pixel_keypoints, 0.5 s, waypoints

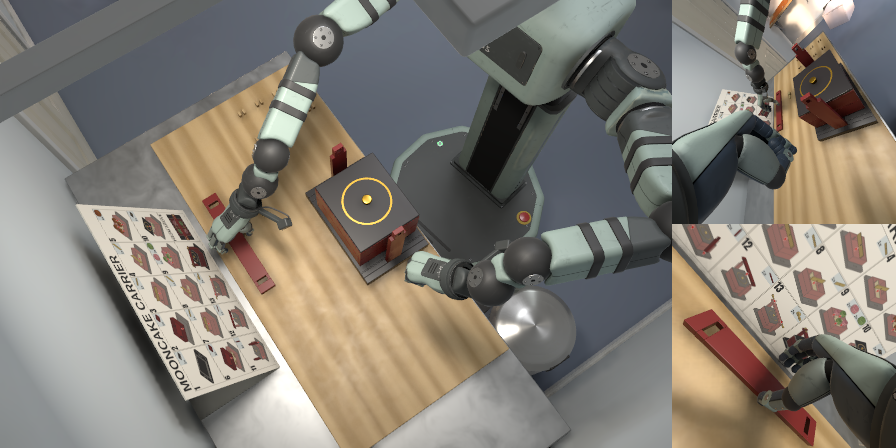R -214 35 1365, 3 32 95, -83 53 -16, 49, tips 13 8 105, 17 70 105, 4 70 105, -11 71 102. L 158 93 1139, 2 34 94, 87 46 -19, 0, tips 18 -37 68, 14 -40 105, 6 -37 62, -9 -34 56. Base. Camera 1351, -3 -33 -94

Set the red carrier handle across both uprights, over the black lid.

R392502525416515523389541523t500500500i500500500m500500500r500500500 L594547501t500500500i500499500m500500500r500500500 B500500500
